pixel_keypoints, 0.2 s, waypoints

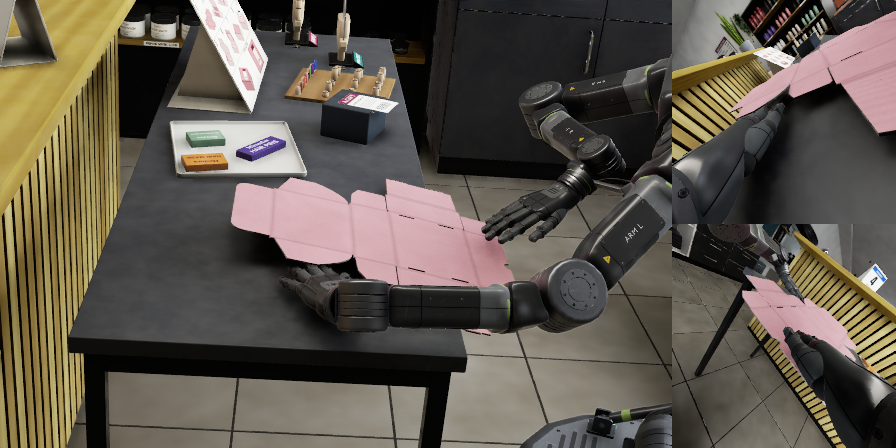R 353 54 1905, -32 91 26, -78 -10 -61, 30, tips 56 104 74, 27 144 97, 4 154 102, -18 145 97, -39 120 88. L -18 159 1637, -20 65 73, 28 75 -60, 30, tips 56 -104 74, 27 -144 97, 5 -153 102, -18 -145 97, -40 -121 88. Base. Camera 1614, 7 -90 -43

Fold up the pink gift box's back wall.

R694441498679533499660530496t500500500i500500500m500500500r500500500l500503496 L503579500492667501483633499t500500500i500500500m500500500r500500500l499498496 B500500500
